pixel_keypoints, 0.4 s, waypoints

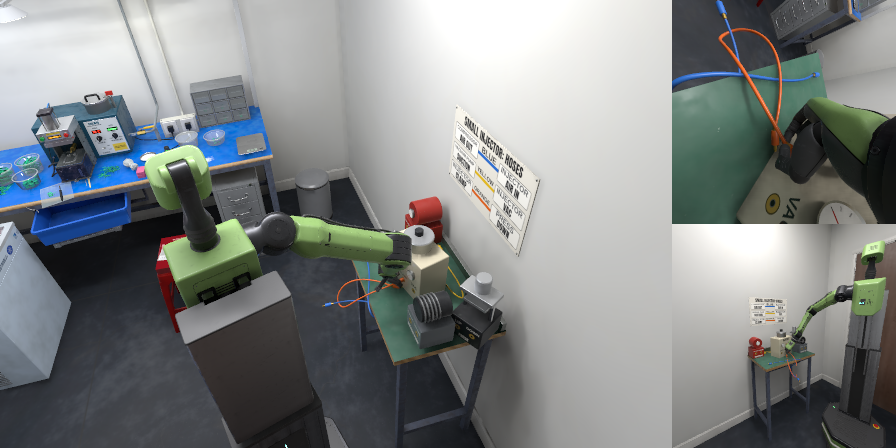R 243 234 1686, 61 58 55, -43 -34 84, 0, tips 18 38 105, 19 55 108, 7 44 64, -10 42 57. Base. Camera 2131, -7 -76 -65

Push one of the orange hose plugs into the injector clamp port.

R544564500563591496559584504t500487502i498514500m500499509r500497509 B500500500
